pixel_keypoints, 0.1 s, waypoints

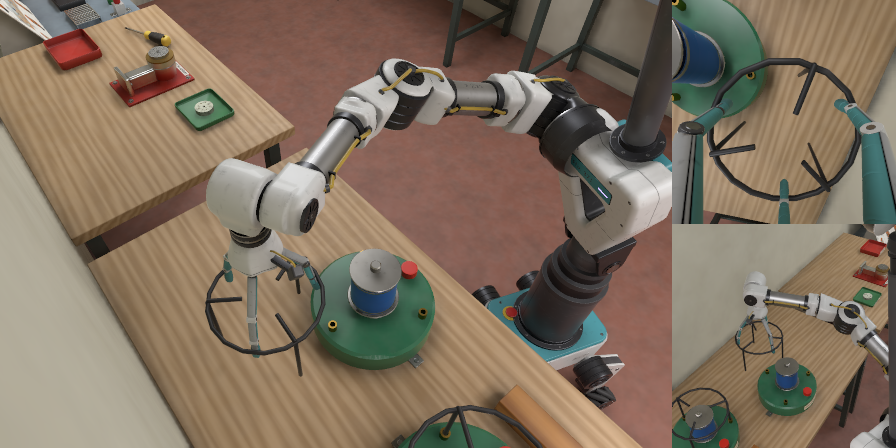R -122 141 895, 1 63 78, -92 32 -25, 173, tips 0 -93 200, 80 46 201, -80 47 201. Base. Camera 938, -1 -63 -78

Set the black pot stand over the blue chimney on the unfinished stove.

R437529466494554479391630460t500489495i515510492m486507494 B500501500
